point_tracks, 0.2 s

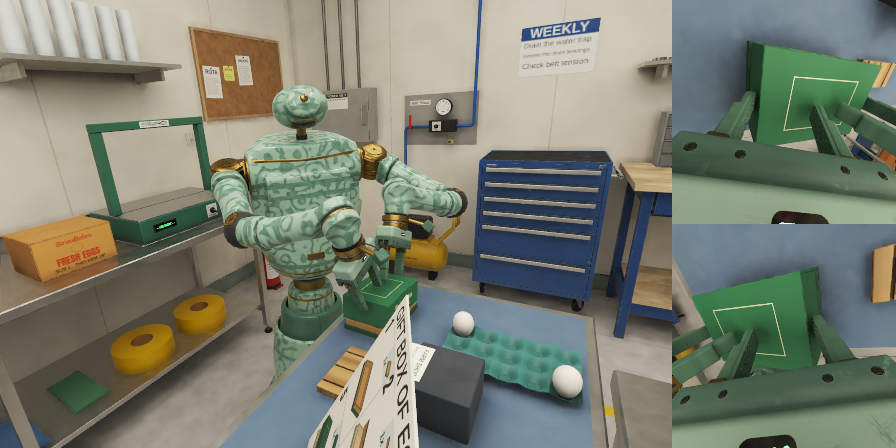R 76 157 821, 35 80 48, -48 60 -64, 66. L 138 131 912, -10 99 -11, -59 -15 -80, 67. Base. Camera 501, -6 -95 -31
0: (351.4, 252.0, 0.763)
1: (376.5, 279.2, 0.848)
2: (360.4, 306.5, 0.793)
10: (394.0, 227.9, 0.925)
11: (381.5, 274.5, 0.878)
12: (397.6, 275.6, 0.947)
base: (0.000, 0.000, 0.000)

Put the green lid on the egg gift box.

0: (346.4, 255.2, 0.765)
1: (373.9, 280.8, 0.850)
2: (358.5, 309.0, 0.795)
10: (390.2, 229.0, 0.925)
11: (379.0, 276.1, 0.878)
12: (396.0, 276.5, 0.946)
